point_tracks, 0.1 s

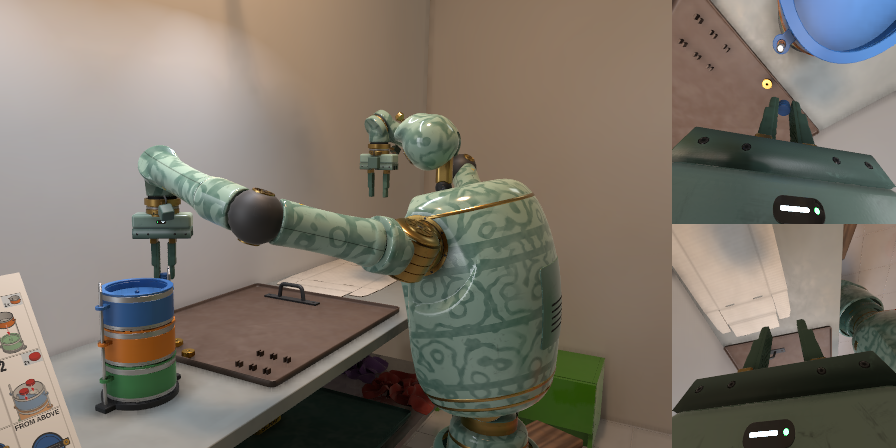R 132 -95 1777, -1 99 14, 87 7 -49, 36. L -345 98 1153, -2 99 14, -99 0 -14, 16. Base. Camera 462, 1 -99 -14
0: (378.1, 153.3, 1.760)
1: (369.4, 191.8, 1.791)
2: (385.7, 192.6, 1.763)
10: (161.9, 212.6, 1.136)
11: (154.1, 272.0, 1.150)
12: (172.7, 271.7, 1.155)
base: (0.000, 0.000, 0.000)

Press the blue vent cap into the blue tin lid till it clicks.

0: (378.0, 153.3, 1.760)
1: (369.4, 191.8, 1.791)
2: (385.6, 192.7, 1.763)
10: (150.1, 204.1, 1.082)
11: (146.8, 266.7, 1.096)
12: (157.8, 266.1, 1.101)
